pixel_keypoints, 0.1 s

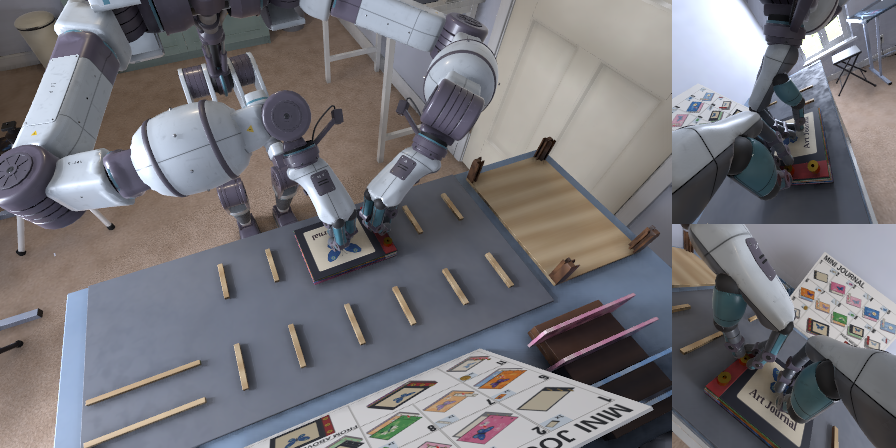R -1 20 739, 3 61 80, 50 68 -54, 0, tips 21 49 152, 33 69 154, 8 68 153. L 95 -3 749, -4 67 75, 70 -51 49, 0, tips 20 -47 152, 34 -74 155, 8 -58 150. Base. Camera 1449, -3 -60 -80

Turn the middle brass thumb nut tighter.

R496462516496514514501524515t501503499i500499500m500500500 L555435497548496498541502500t506470487i496520492m500506497 B500500500
